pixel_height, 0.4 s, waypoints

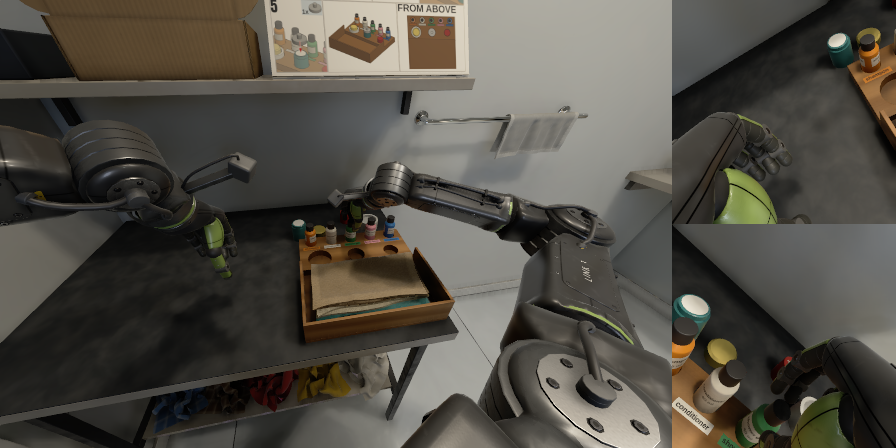R 42 352 504, -6 98 18, -32 -19 93, 33, tips 15 23 124, 24 71 126, 6 71 125, -10 40 62, -21 39 57. L -192 284 285, 14 99 -10, 32 -14 -94, 46, tips 15 -16 124, 21 -77 125, 4 -78 125, -13 -78 122, -28 -80 109. Base. Head -33 35. Camera 444, 0 58 81, 100 0 0

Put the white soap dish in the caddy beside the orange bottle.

R351220095500500500501t500500500i500501500m500500500r500500503l500500502 L227260160500500500499t500500500i500499499m500500500r500500500l500501500 B500500500 E501500
